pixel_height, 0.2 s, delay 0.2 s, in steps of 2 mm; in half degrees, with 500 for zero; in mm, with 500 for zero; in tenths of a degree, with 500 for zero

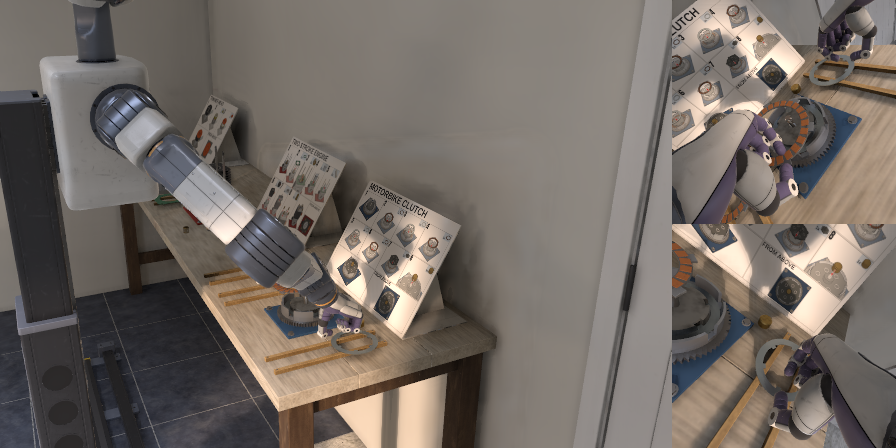R 6 750 1299, -10 99 10, 82 3 57, 11, tips 17 28 106, 17 66 108, 7 43 74, -10 40 66, -22 39 59. L -150 714 1479, 6 99 -13, -100 6 -1, 5, tips 18 -32 106, 18 -60 108, 7 -45 65, -10 -42 57, -22 -41 52. Base. Camera 1570, 0 35 94, 100 -1 0

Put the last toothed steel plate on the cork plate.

R338337408499502500500t500500500i500500500m500500500r500500500l501500499 L284290426500508498495t500498499i501504498m500500500r500501500l500500500 B500500500
